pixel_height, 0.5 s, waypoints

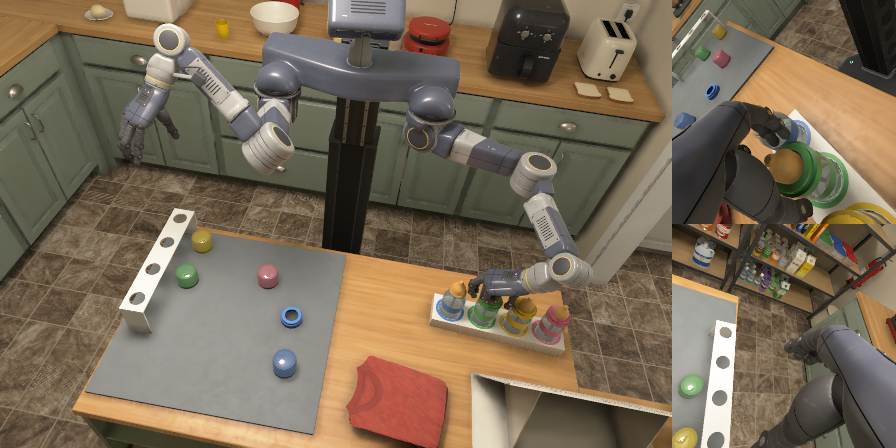R -369 708 876, 0 100 0, -58 0 -82, 96, tips 15 -12 123, 21 106 124, 4 106 125, -13 107 122, -28 104 102. L 461 987 685, 0 100 0, 89 0 -46, 67, tips 16 -5 124, 24 -88 125, 6 -88 125, -10 -41 64, -22 -40 55. Base. Camera 1113, 5 73 68, 100 -7 0

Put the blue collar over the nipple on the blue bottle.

R155146405500500500500 L488283185500493500501t499501500i500499500m500499500r500500502l500500503 B500500500
